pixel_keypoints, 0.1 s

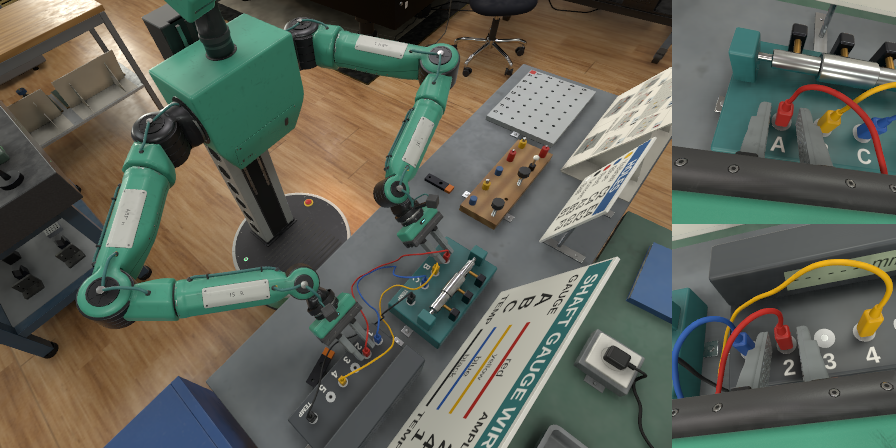R 61 278 816, 65 75 14, -68 65 -33, 26. L 271 76 920, 66 74 14, -67 66 -34, 26. Base. Camera 1726, -11 -55 -82

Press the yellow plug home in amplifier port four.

R489623499 L574488499 B500500500
